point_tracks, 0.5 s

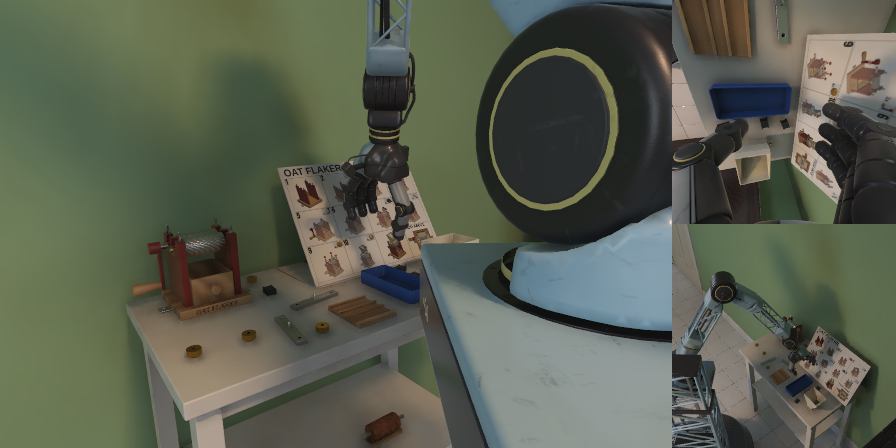R 95 -12 945, 0 87 49, -57 -40 72, 96, tips 0 -61 176, 30 59 179, 0 59 178, -30 59 178. Base. Camera 1155, -4 -98 -22
0: (381.5, 165.8, 0.886)
1: (396.7, 228.5, 0.903)
2: (362.5, 207.5, 0.986)
3: (0.000, -0.061, 0.176)
4: (0.030, 0.059, 0.179)
5: (0.000, 0.059, 0.178)
6: (-0.030, 0.059, 0.178)
base: (0.000, 0.000, 0.000)

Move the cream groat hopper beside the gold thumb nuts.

0: (435.5, 166.7, 0.965)
1: (454.8, 223.8, 0.948)
2: (416.6, 214.7, 1.042)
3: (0.000, -0.060, 0.176)
6: (-0.030, 0.058, 0.178)
